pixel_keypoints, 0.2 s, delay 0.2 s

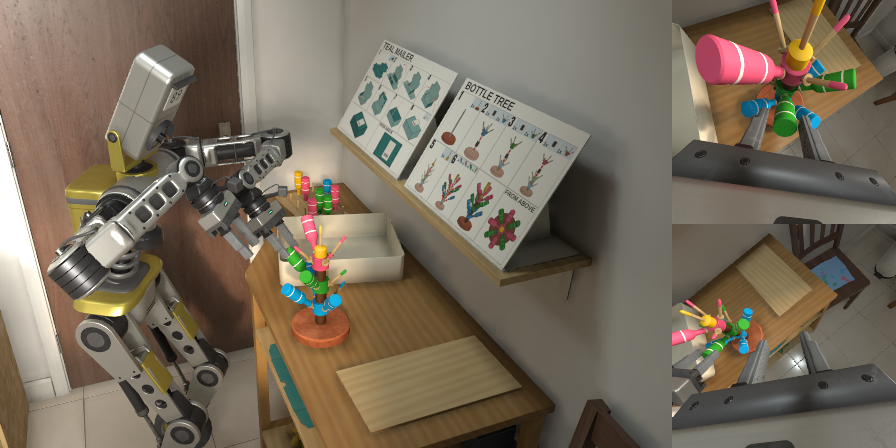R -187 49 1325, 59 74 31, -13 47 -87, 43. L -122 65 1594, 58 80 16, -36 44 -82, 43. Base. Camera 1047, 1 -88 -47

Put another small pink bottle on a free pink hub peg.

R377470500 L418449505439513504450496508 B500500500
